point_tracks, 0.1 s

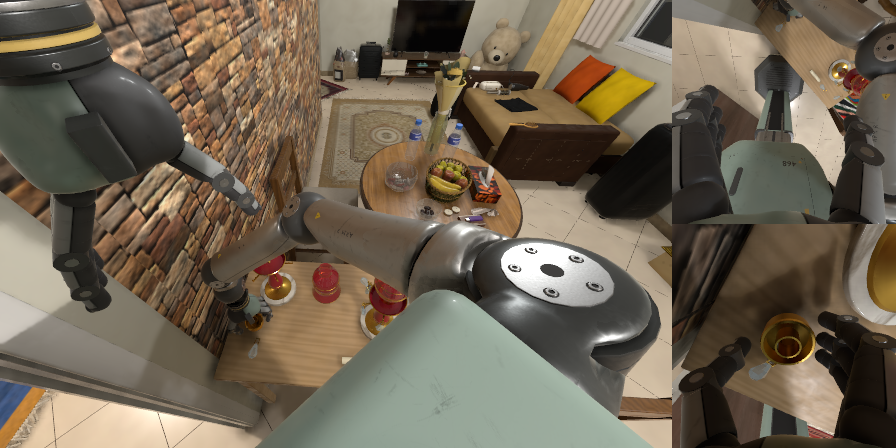R -275 321 814, 1 67 74, 76 -48 43, 70, tips 0 -45 145, 23 43 147, 0 43 147, -23 42 147. L -156 12 245, 0 67 74, 78 -46 42, 126, tips 0 76 145, 23 -74 147, 0 -74 147, -23 -74 147. Base. Camera 860, 0 -67 -74
0: (241.2, 305.0, 0.725)
1: (238.9, 329.6, 0.795)
2: (263.8, 311.8, 0.833)
3: (0.000, -0.045, 0.145)
4: (0.023, 0.043, 0.147)
5: (0.000, 0.043, 0.147)
6: (-0.023, 0.042, 0.147)
10: (88.7, 113.1, 0.156)
11: (246.4, 203.0, 0.276)
12: (89.1, 275.6, 0.214)
13: (0.000, 0.076, 0.145)
14: (0.023, -0.074, 0.147)
15: (0.000, -0.074, 0.147)
16: (-0.023, -0.074, 0.147)
base: (0.000, 0.000, 0.000)

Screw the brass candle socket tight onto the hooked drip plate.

0: (241.5, 305.6, 0.728)
1: (240.9, 328.9, 0.800)
2: (262.5, 313.4, 0.834)
3: (0.000, -0.036, 0.144)
4: (0.023, 0.037, 0.146)
5: (0.000, 0.037, 0.146)
6: (-0.023, 0.037, 0.146)
10: (88.6, 113.3, 0.156)
11: (246.4, 203.1, 0.275)
12: (89.1, 275.7, 0.213)
